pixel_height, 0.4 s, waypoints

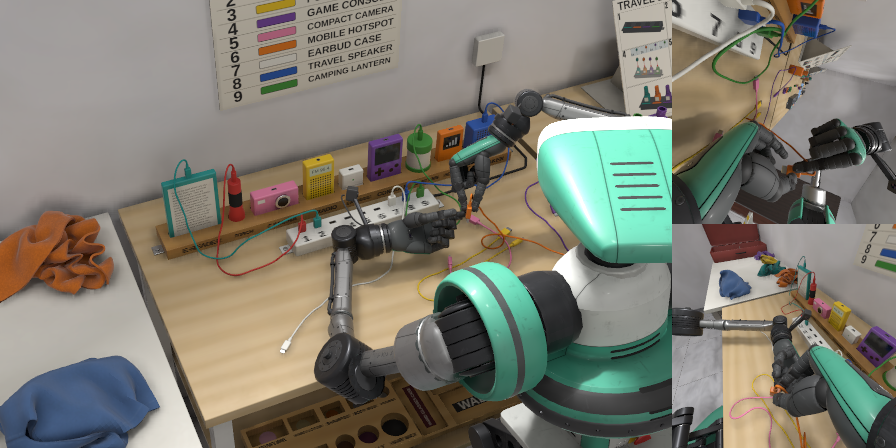R 257 1166 1340, -3 79 -61, -96 15 24, 0, tips 14 34 126, 16 53 126, 7 45 63, -10 43 56, -22 42 51. L 236 1191 1339, 78 -58 -22, -59 -59 -55, 12, tips 15 -28 124, 15 -67 125, 7 -44 74, -10 -41 66, -21 -40 59. Base. Camera 1324, 0 67 74, 100 -1 0

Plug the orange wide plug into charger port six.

R452200153513518494500t502515495i502486495m500499501r500500500l500500500 L417221103512501517501t500501500i500500500m500500500l501501501 B500500500
